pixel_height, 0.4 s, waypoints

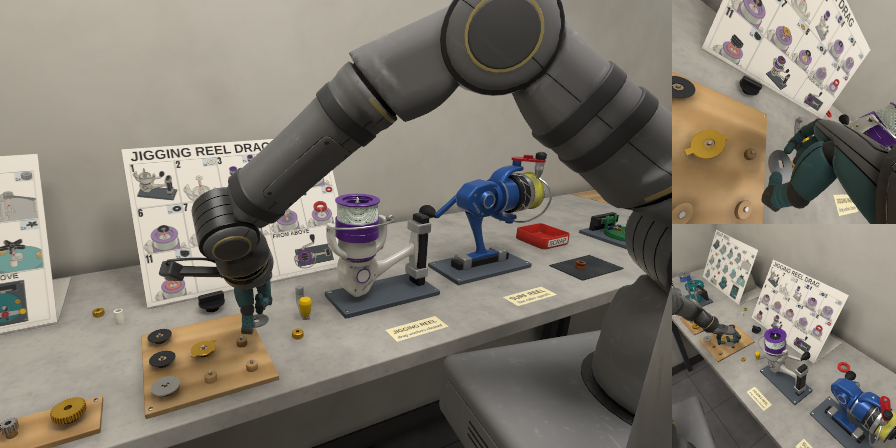R -118 337 538, 0 100 0, 14 0 99, 18, tips 14 17 91, 14 59 92, 5 37 57. Base. Camera 390, 0 33 95, 100 1 0

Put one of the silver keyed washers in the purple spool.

R289245153500443500496t500502499i500497499m500500500 B500500500
